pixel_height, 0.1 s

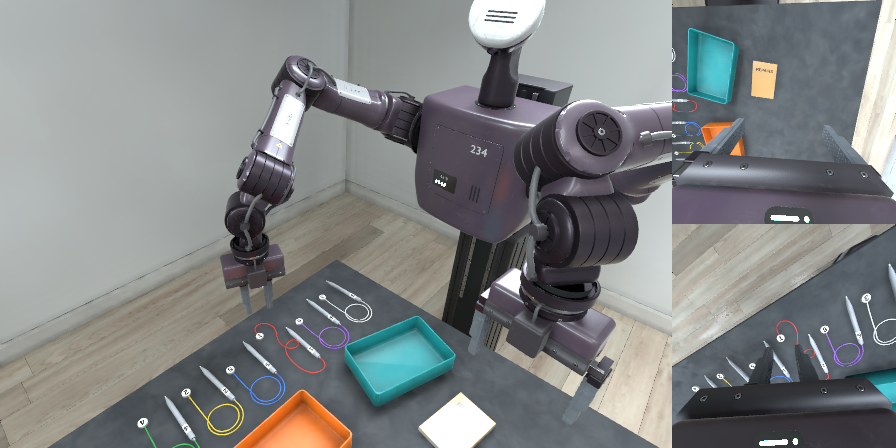R -150 572 590, 1 100 -2, 93 -1 36, 30. L 224 408 306, 0 100 0, 65 0 -76, 110. Camera 658, 0 54 84, 100 -1 0

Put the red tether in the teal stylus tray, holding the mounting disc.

R257314064499484500500 L523378250500500500500
